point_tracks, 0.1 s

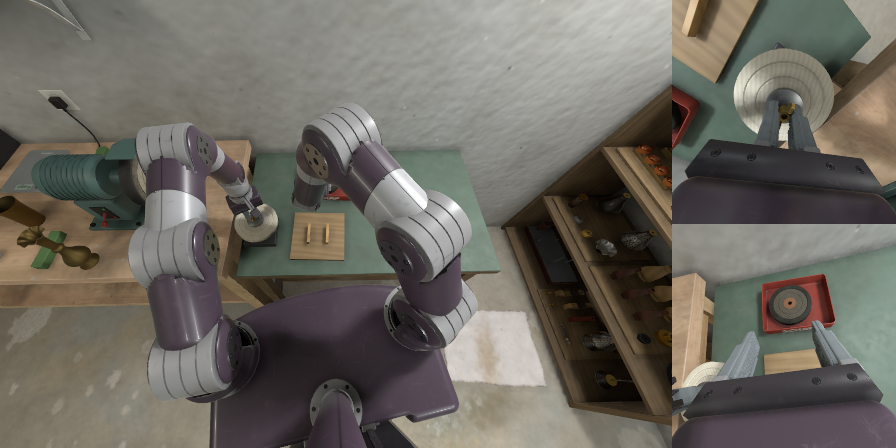R -70 -136 824, -1 -32 95, 100 -1 0, 75. L -285 -27 880, 0 48 88, -88 41 -23, 18. Base. Camera 1688, 0 -48 -88
0: (310.2, 187.9, 0.710)
1: (298.8, 181.0, 0.824)
2: (328.1, 180.8, 0.824)
10: (241.2, 195.1, 0.775)
11: (247.2, 217.4, 0.876)
12: (257.6, 213.0, 0.885)
base: (0.000, 0.000, 0.000)

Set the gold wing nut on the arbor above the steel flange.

0: (310.3, 187.9, 0.710)
1: (298.8, 181.0, 0.824)
2: (328.1, 180.8, 0.824)
10: (240.7, 194.3, 0.772)
11: (249.0, 215.7, 0.875)
12: (254.7, 213.5, 0.879)
